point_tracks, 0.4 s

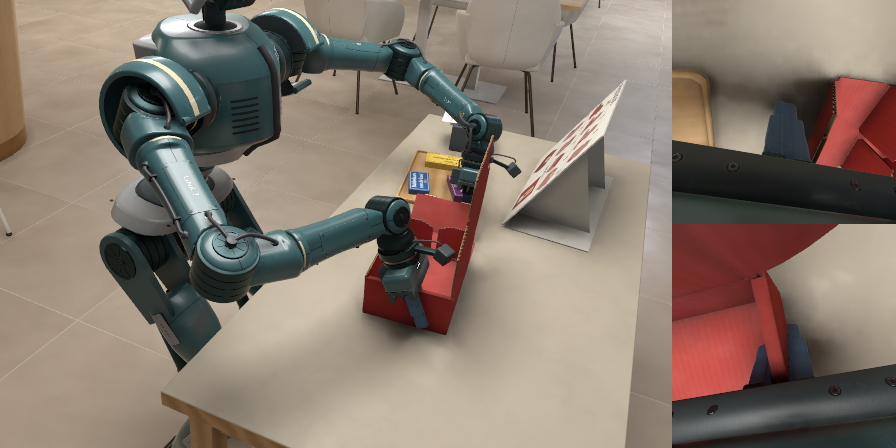R 152 165 1135, 33 86 38, -33 48 -81, 9. L 282 -8 1438, -18 96 23, -30 17 -94, 0. Base. Camera 746, 7 -85 -52
0: (401.6, 259.4, 1.090)
1: (423.1, 311.7, 1.147)
2: (419.3, 321.8, 1.124)
10: (473.7, 167.1, 1.410)
11: (460.8, 220.3, 1.428)
12: (461.9, 218.9, 1.447)
base: (0.000, 0.000, 0.000)

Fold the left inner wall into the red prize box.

0: (400.8, 266.2, 1.094)
1: (422.4, 318.1, 1.151)
2: (418.8, 328.0, 1.128)
10: (469.8, 179.8, 1.362)
11: (457.4, 233.3, 1.396)
12: (458.8, 230.5, 1.414)
